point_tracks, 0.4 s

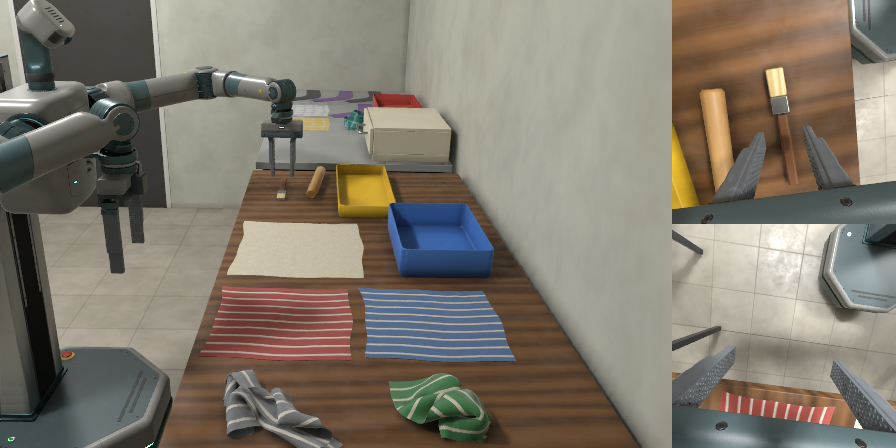R -406 53 1240, -3 93 37, -2 -37 93, 128. L -172 -167 2044, -2 93 38, -100 -2 -1, 50. Base. Camera 676, 2 -93 -37
0: (121.0, 192.1, 1.195)
1: (115.6, 266.8, 1.172)
2: (137.5, 235.3, 1.309)
10: (281.2, 134.6, 1.999)
11: (270.6, 170.9, 2.043)
12: (292.4, 171.4, 2.044)
base: (0.000, 0.000, 0.000)

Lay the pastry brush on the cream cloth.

0: (121.0, 192.1, 1.196)
1: (115.7, 266.8, 1.172)
2: (137.5, 235.3, 1.309)
10: (281.2, 140.5, 2.007)
11: (270.7, 176.5, 2.052)
12: (292.3, 177.0, 2.052)
